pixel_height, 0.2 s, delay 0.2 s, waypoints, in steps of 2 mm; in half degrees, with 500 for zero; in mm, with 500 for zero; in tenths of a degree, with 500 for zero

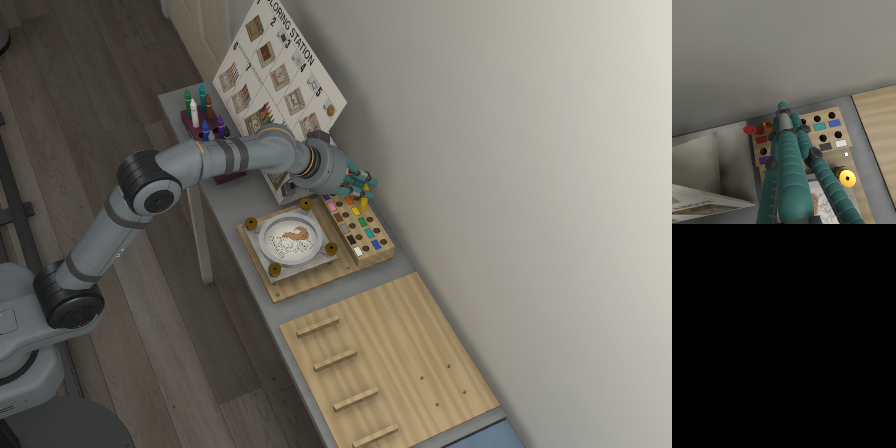R 117 1333 1073, 63 72 30, 70 -35 -63, 17. Base. Camera 2295, 3 81 59, 100 -4 0

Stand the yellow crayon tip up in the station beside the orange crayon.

R366187480500500500510 B500499500
